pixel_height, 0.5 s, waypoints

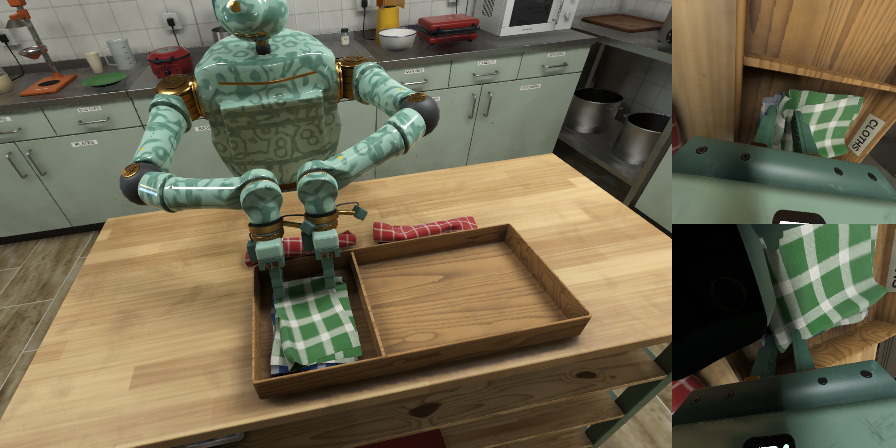R -152 569 488, 7 94 -34, 16 -35 -92, 22. L -48 570 509, 5 94 -34, 16 -35 -92, 22. Base. Camera 606, -4 63 77, 100 6 0

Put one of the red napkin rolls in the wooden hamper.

R277276057515499503503 L326267055515500502503 B500500500
